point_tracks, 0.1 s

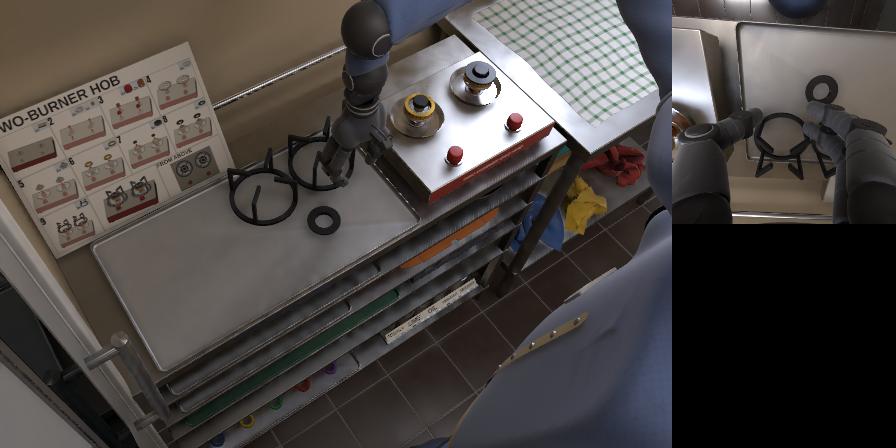R 39 -119 1367, -4 52 85, -83 46 -32, 55, tips 0 -39 177, 15 38 178, -15 38 178. Base. Camera 1229, 4 -53 -85
0: (358.2, 126.3, 1.265)
1: (368.9, 156.5, 1.379)
2: (338.9, 172.4, 1.355)
3: (0.000, -0.039, 0.177)
4: (0.015, 0.038, 0.178)
5: (-0.015, 0.038, 0.178)
base: (0.000, 0.000, 0.000)

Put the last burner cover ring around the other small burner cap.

0: (339.1, 147.6, 1.263)
1: (351.0, 176.2, 1.378)
2: (320.7, 192.4, 1.353)
